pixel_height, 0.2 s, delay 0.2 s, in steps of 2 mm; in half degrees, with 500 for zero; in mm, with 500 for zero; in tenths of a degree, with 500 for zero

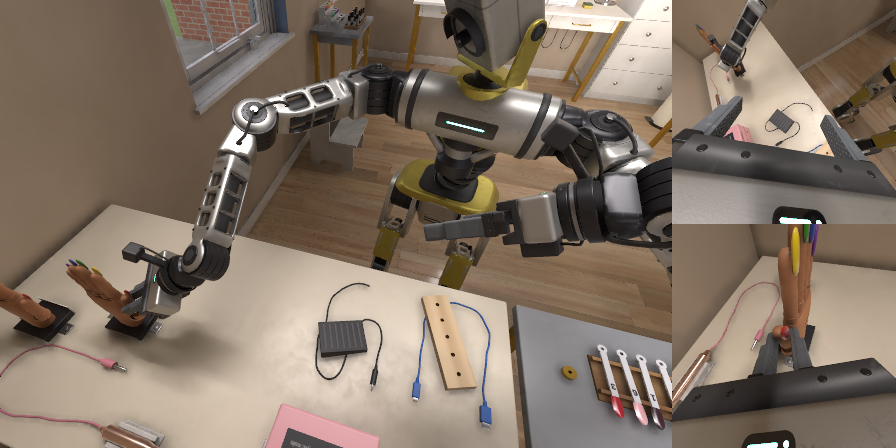R -394 545 284, -84 54 -10, -19 -11 98, 18. L 167 310 277, -68 63 39, 71 44 55, 110. Base. Camera 1471, 1 74 67, 100 -1 0

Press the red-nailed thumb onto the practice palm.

R135304456500500500482 L455225581 B500500500
